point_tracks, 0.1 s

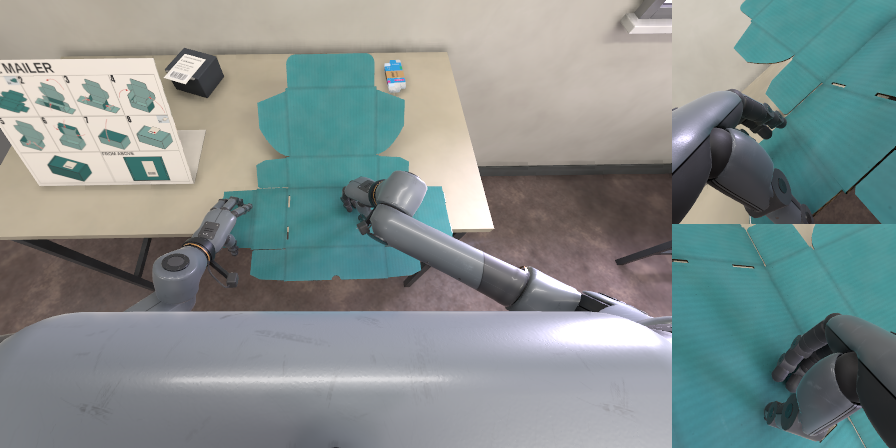R 53 -32 746, 3 45 89, -60 -71 38, 21, tips 17 28 124, 25 66 125, 6 65 124, -14 65 121. L -242 11 727, 6 9 99, -18 98 -7, 96, tips 17 13 121, 29 -106 123, 6 -107 124, -18 -107 121. Base. Head 0 65. Camera 1485, 0 -42 -91
0: (357.5, 183.6, 0.639)
1: (360.7, 216.0, 0.738)
2: (350.8, 205.1, 0.753)
3: (0.017, 0.028, 0.124)
4: (0.025, 0.066, 0.125)
5: (0.006, 0.065, 0.124)
6: (-0.014, 0.065, 0.121)
10: (215.6, 223.6, 0.608)
11: (233.4, 250.5, 0.723)
12: (242.9, 204.9, 0.731)
13: (0.017, 0.013, 0.121)
14: (0.029, -0.106, 0.123)
15: (0.006, -0.107, 0.124)
16: (-0.018, -0.107, 0.121)
base: (0.000, 0.000, 0.000)
head: (-0.001, 1.141)

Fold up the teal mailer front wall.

0: (357.5, 183.6, 0.639)
1: (360.8, 216.1, 0.738)
2: (350.8, 205.1, 0.754)
3: (0.017, 0.028, 0.123)
4: (0.025, 0.065, 0.125)
5: (0.006, 0.066, 0.125)
10: (215.3, 222.7, 0.609)
11: (233.0, 249.8, 0.724)
12: (242.7, 204.3, 0.732)
13: (0.017, 0.015, 0.120)
15: (0.006, -0.107, 0.125)
